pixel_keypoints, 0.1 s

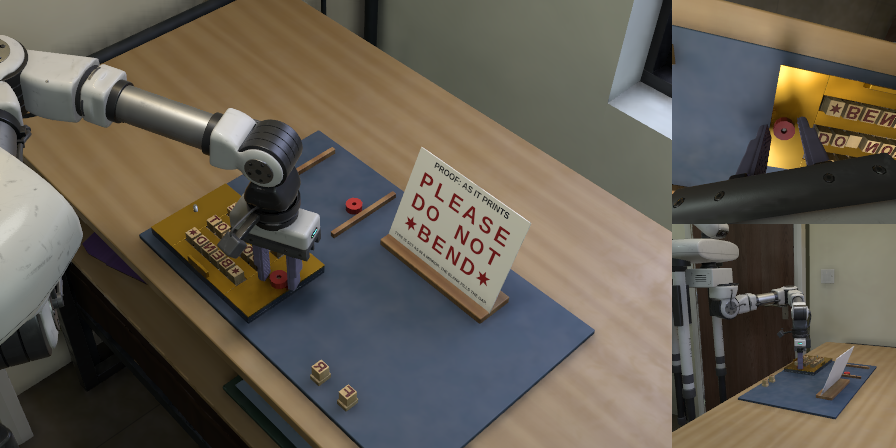R -79 71 1314, 1 70 71, -92 -27 28, 35. Base. Camera 1036, 0 -70 -72

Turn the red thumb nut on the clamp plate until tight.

R438483500462571508423578492 B500500500
